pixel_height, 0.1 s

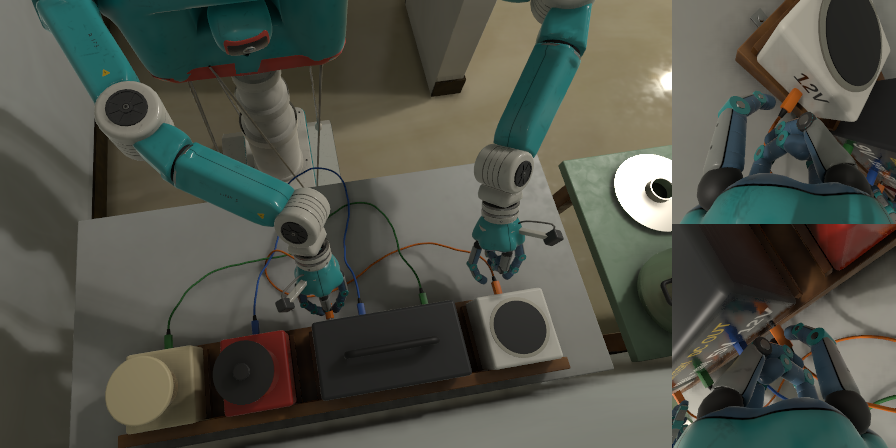R -12 777 113, 16 85 -50, -22 53 82, 0, tips 0 17 97, 10 0 123, 0 -16 70, -14 0 126. L 297 772 172, 13 75 -65, 14 -66 -74, 0, tips 0 -17 97, 21 0 123, 0 16 70, -21 0 123. Base. Camera 840, 0 94 33, 100 -1 0

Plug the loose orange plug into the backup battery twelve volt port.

R327308060500500500500t500506488i490500495m500499508r513500494 L494275068500500500501t500494489i500500500m500501508r500500500
